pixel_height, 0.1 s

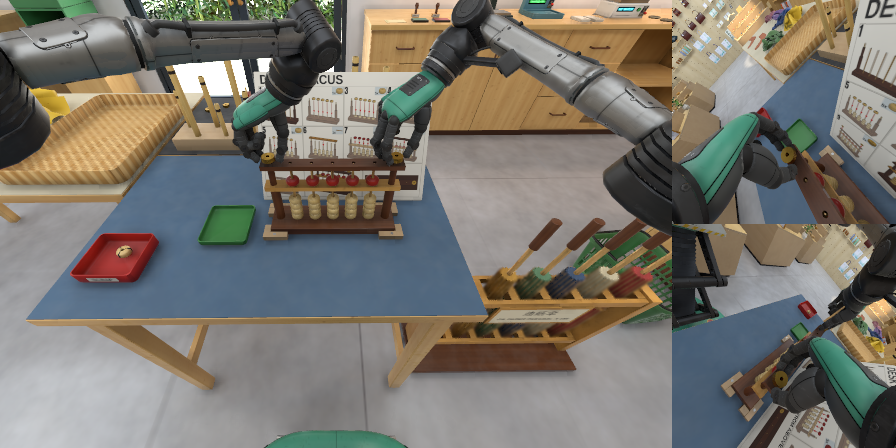R 119 281 439, 0 100 0, -93 0 -37, 28, tips 15 26 124, 24 68 125, 6 69 125, -10 40 66, -21 39 59. L -131 280 437, -1 100 0, 99 1 -17, 28, tips 15 -24 125, 24 -67 126, 6 -68 126, -10 -40 66, -22 -40 60. Base. Camera 474, 0 74 67, 100 0 0

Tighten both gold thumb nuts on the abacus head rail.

R397154191500501500492t500504500i500495500m500495500r500500500l500500499 L267154193500501500490t500494500i500507500m500505500r500499499l500500499 B500500500
